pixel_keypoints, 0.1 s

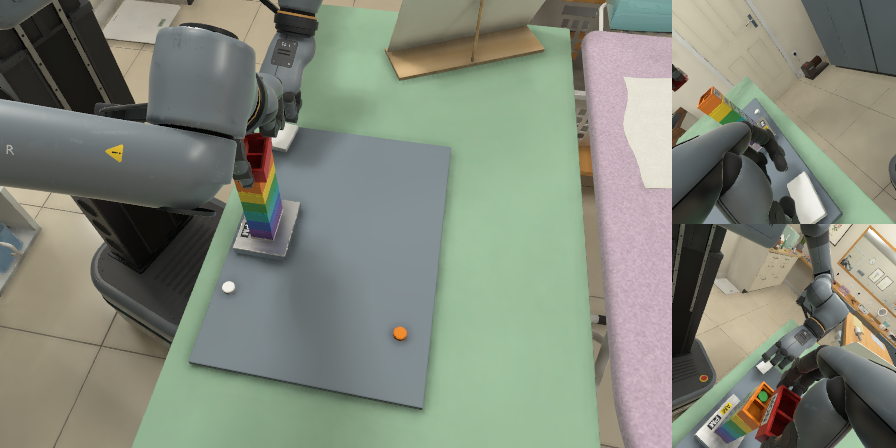R -99 -84 602, 4 56 83, 8 -83 56, 51, tips 16 11 124, 26 79 125, 6 79 125, -14 43 57. L -90 -176 850, 3 56 83, 33 -79 52, 15, tips 17 -24 108, 26 -68 109, 6 -44 75, -13 -40 66. Base. Camera 674, -2 -55 -83

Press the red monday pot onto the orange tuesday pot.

R402255534415404538428351521t505541489i498478496m500480494r500500500 L434249499448328499440350499t500500501i499500500m500500500r500500500 B500500500
